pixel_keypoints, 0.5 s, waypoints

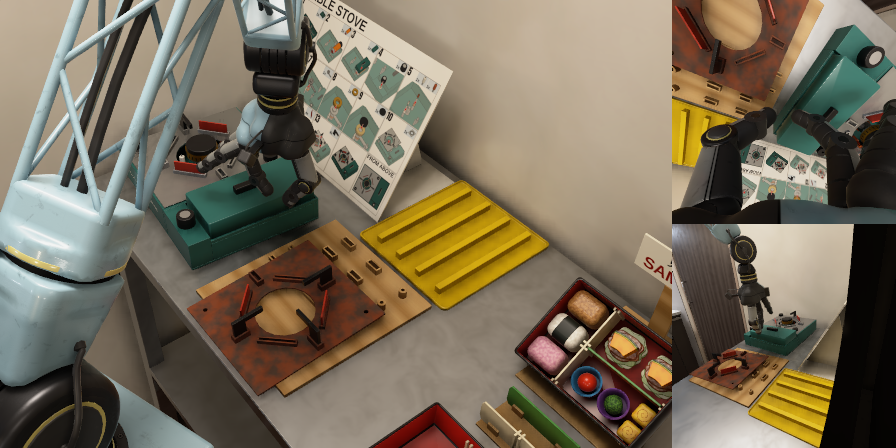R -94 -56 1276, -5 69 73, -87 -39 31, 20, tips 0 -23 176, 30 125 157, 0 21 178, -30 124 157. Camera 969, 1 -74 -68

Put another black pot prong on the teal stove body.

R479427451489521452473499459t500500500i500499501m500500500r500500500
